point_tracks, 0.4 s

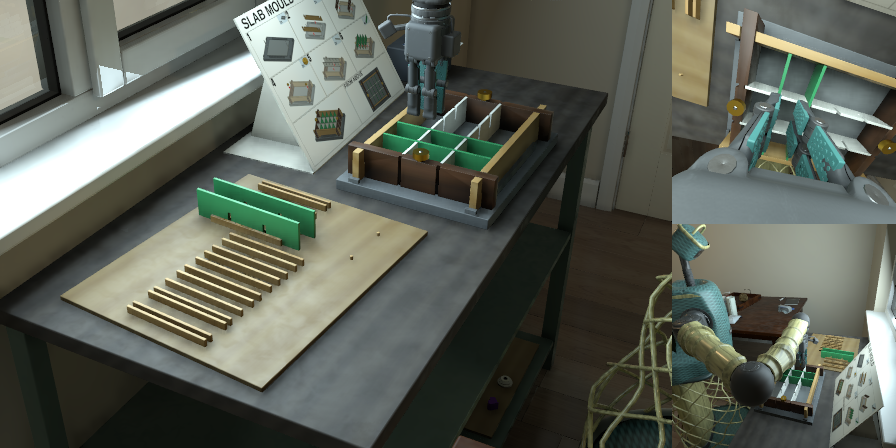R 153 -205 1508, 0 86 51, 50 -44 74, 20. Camera 754, 0 -85 -52
0: (428.8, 33.9, 1.447)
1: (420.1, 106.5, 1.494)
2: (430.0, 98.4, 1.523)

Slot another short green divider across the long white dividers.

0: (370.8, 46.5, 1.400)
1: (363.4, 121.0, 1.446)
2: (375.3, 112.5, 1.476)
